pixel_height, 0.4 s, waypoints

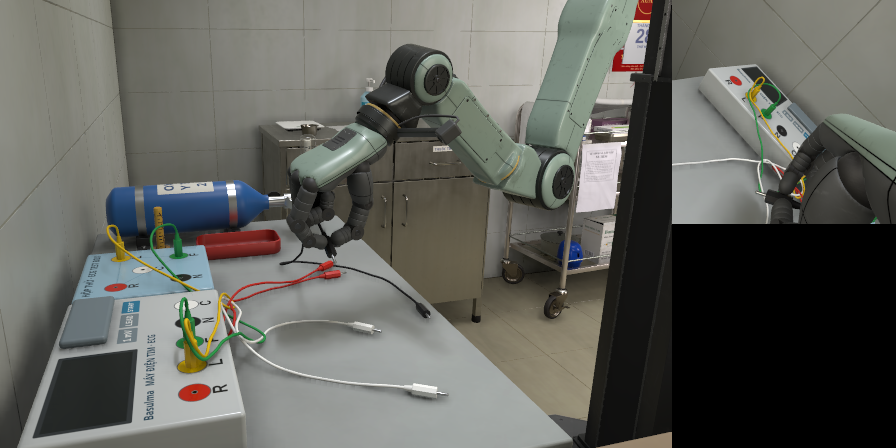R -16 254 740, -11 99 4, -89 -8 -45, 1, tips 22 39 129, 25 65 132, 8 54 76, -14 52 68. Base. Camera 385, 0 29 96, 100 0 0

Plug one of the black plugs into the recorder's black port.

R292247139527491519499t501508496i501491495m500500499r500500500 B500500500
